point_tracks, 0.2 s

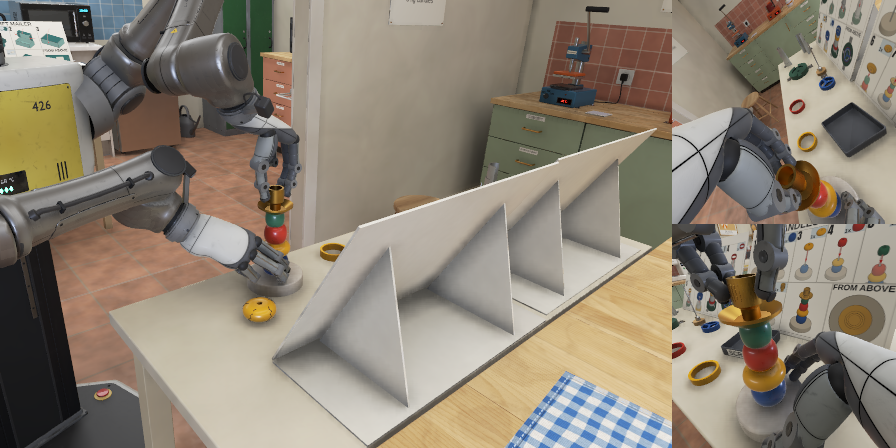R -133 72 894, 31 49 81, 86 22 -46, 77, tips 11 4 134, 26 98 136, 7 98 135, -11 44 71. L -100 -58 855, -5 91 40, -57 30 -76, 23, tips 15 -27 134, 26 -67 136, 7 -65 136, -11 -44 71. Base. Camera 473, 5 -91 -40
0: (225.9, 230.9, 0.796)
1: (237.2, 257.0, 0.916)
2: (281.6, 271.5, 0.871)
3: (0.011, 0.004, 0.134)
4: (0.026, 0.098, 0.136)
5: (0.007, 0.098, 0.135)
6: (-0.011, 0.044, 0.071)
10: (275.3, 116.7, 0.807)
11: (266.0, 191.8, 0.839)
12: (283.3, 185.2, 0.872)
13: (0.015, -0.027, 0.134)
14: (0.026, -0.067, 0.136)
15: (0.007, -0.065, 0.136)
16: (-0.011, -0.044, 0.071)
base: (0.000, 0.000, 0.000)

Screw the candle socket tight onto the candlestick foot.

0: (226.9, 235.0, 0.798)
1: (237.0, 259.7, 0.918)
2: (281.0, 275.7, 0.875)
3: (0.010, 0.004, 0.134)
5: (0.003, 0.097, 0.137)
10: (275.8, 117.2, 0.806)
11: (269.8, 191.0, 0.845)
12: (280.6, 187.0, 0.865)
13: (0.015, -0.035, 0.132)
14: (0.025, -0.061, 0.134)
15: (0.007, -0.062, 0.134)
16: (-0.011, -0.044, 0.070)
